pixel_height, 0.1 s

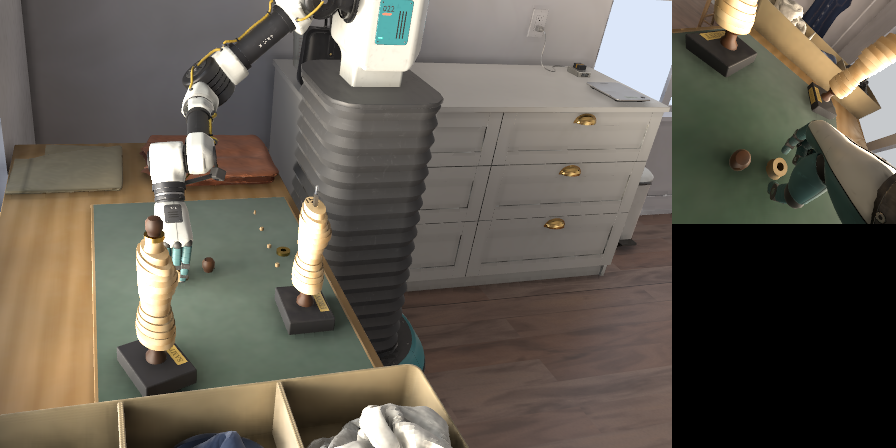R -231 786 1204, 1 100 1, 30 0 -96, 29, tips 15 16 124, 15 76 125, 6 44 74, -10 41 66, -22 39 60. Base. Camera 822, 5 47 88, 99 -11 0

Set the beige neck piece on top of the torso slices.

R180270029500500500494t500504500i500495500m500500500r500500499l500500499 B500500500
